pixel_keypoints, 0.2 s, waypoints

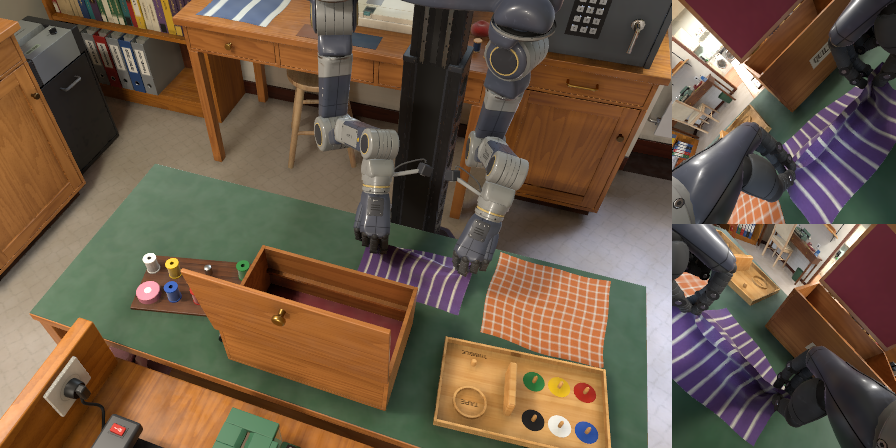R 97 54 1263, 1 67 74, -11 74 -66, 0, tips 17 34 123, 23 52 124, 5 44 124, -10 43 56, -22 42 51. L 275 97 1223, 1 67 74, 52 -64 57, 0, tips 16 -35 123, 23 -44 123, 5 -44 124, -10 -43 56, -22 -42 51. Base. Camera 1040, -2 -67 -75

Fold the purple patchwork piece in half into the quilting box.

R543474493t500507498i499498499m500496498r500500500l500500500 L632505492t500492497i498504498m500504498r500501500l500500500 B500500500
